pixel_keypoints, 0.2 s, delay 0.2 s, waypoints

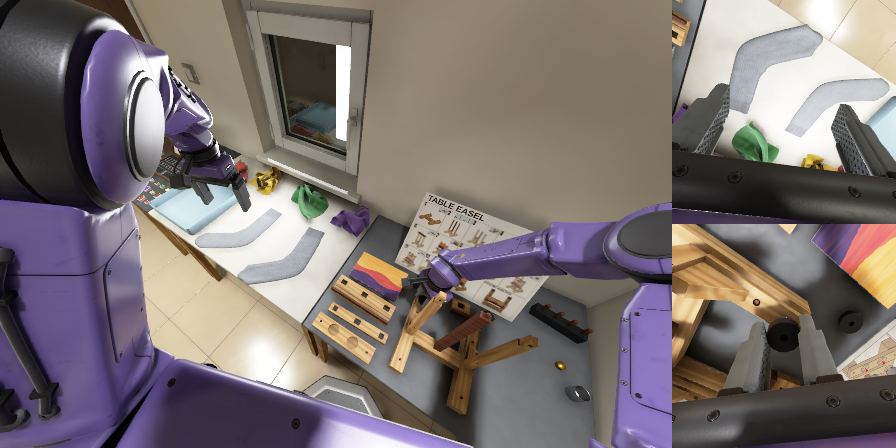R 279 241 713, 0 64 77, -24 -74 62, 29. L -267 -55 547, 0 64 77, -97 -18 15, 94. Base. Camera 787, 0 -64 -77

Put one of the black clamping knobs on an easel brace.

R598587506587616519584607493 L369401500 B500500500
